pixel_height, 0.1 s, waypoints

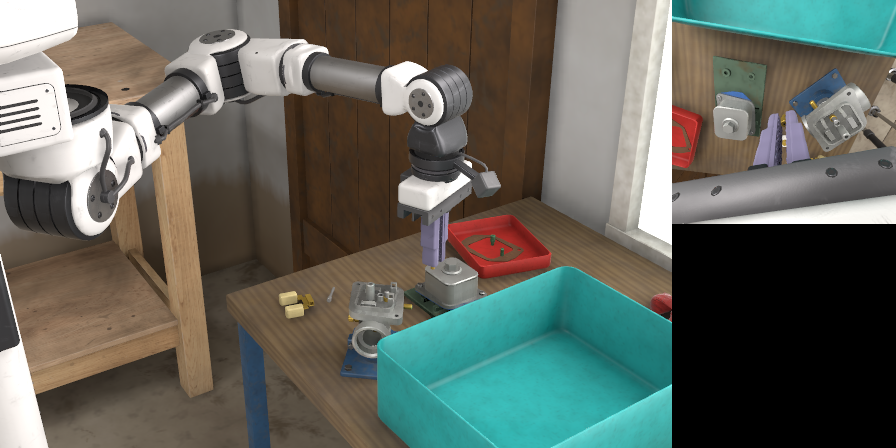R 114 615 1072, 0 100 0, -59 0 -81, 7. Base. Camera 758, -1 47 88, 100 3 0

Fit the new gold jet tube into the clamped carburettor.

R395258150500463501498 B500500500
